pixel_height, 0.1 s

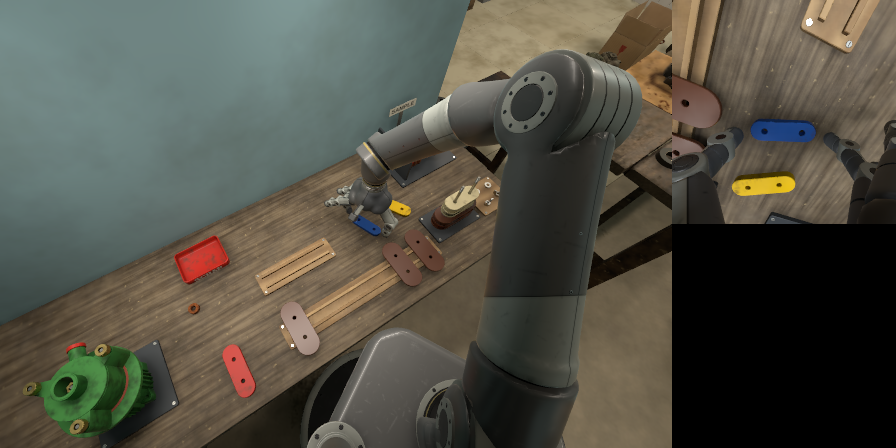R 93 808 479, -1 100 0, -80 0 60, 109, tips 0 -67 176, 30 125 157, 0 65 178, -30 123 159. Base. Head 29 60. Camera 845, 0 87 50, 100 0 0

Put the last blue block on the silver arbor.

R365221025500500500501t500499501i500501500m500500500r500502498 B500500500
